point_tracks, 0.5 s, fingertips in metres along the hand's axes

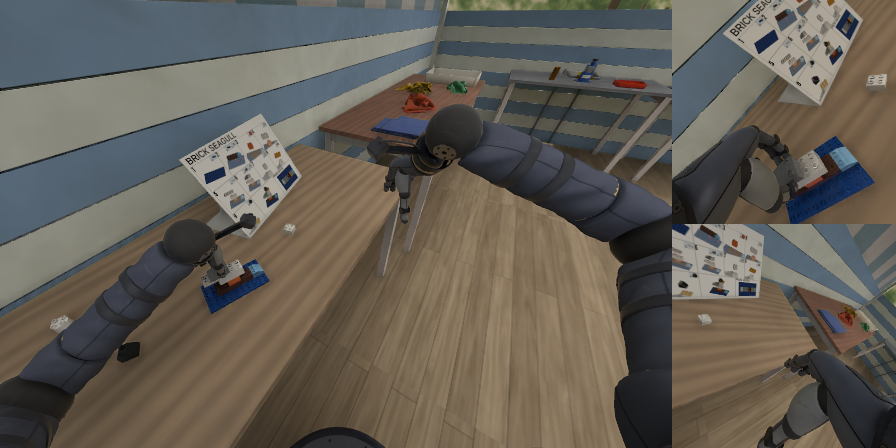R 137 -52 536, 0 74 67, -11 -67 74, 96, tips 15 -12 123, 21 106 124, 4 106 125, -13 107 122, -28 104 102. L -293 109 586, 0 73 68, 62 53 -57, 25, tips 15 -25 124, 24 -65 125, 6 -66 124, -10 -43 56, -22 -41 51. Base. Camera 562, 0 -74 -67
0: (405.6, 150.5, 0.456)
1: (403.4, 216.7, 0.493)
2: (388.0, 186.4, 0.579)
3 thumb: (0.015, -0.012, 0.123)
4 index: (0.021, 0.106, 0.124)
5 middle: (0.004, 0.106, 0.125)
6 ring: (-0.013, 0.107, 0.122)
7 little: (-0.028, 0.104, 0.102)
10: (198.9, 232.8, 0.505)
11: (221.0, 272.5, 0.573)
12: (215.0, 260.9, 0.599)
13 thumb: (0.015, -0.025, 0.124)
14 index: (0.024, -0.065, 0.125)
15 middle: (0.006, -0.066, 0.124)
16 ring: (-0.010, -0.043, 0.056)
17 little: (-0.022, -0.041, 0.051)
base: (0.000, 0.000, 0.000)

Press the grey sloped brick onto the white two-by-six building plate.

0: (404.6, 150.2, 0.458)
1: (402.6, 216.1, 0.495)
2: (387.3, 186.1, 0.581)
10: (197.7, 231.0, 0.503)
11: (218.8, 269.7, 0.574)
12: (214.8, 261.9, 0.592)
13 thumb: (0.018, -0.056, 0.113)
14 index: (0.022, -0.051, 0.120)
15 middle: (0.006, -0.053, 0.119)
17 little: (-0.022, -0.041, 0.052)
